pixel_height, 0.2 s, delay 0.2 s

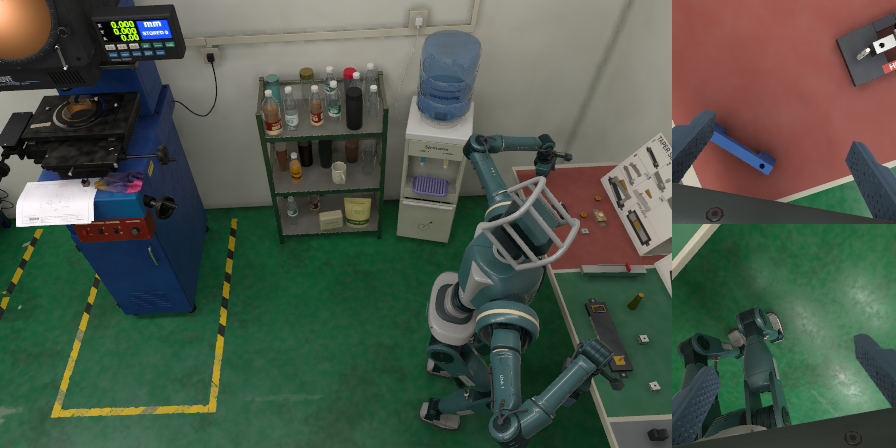R 628 1442 576, 0 100 1, -45 1 -90, 110. L 848 1566 1525, 32 95 2, -54 20 -82, 108. Base. Camera 1654, -3 77 64, 100 3 0

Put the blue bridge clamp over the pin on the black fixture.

R569383212 L542171081504523524500 B500500500
